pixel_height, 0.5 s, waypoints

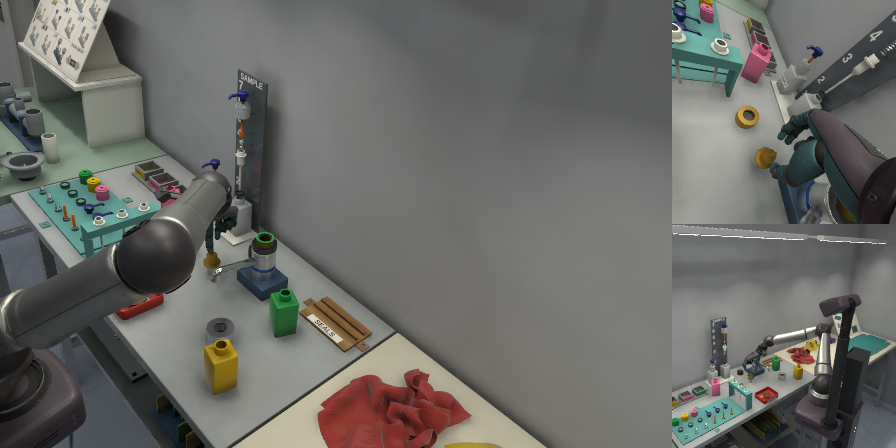R -193 759 1013, 0 100 0, -4 0 100, 37, tips 15 21 124, 23 73 125, 6 73 126, -10 40 66, -22 39 60. Base. Camera 857, 7 55 83, 99 -13 0

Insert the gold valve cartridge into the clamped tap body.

R211250067500500500494t500505500i500496500m500494500r500500500l500500499
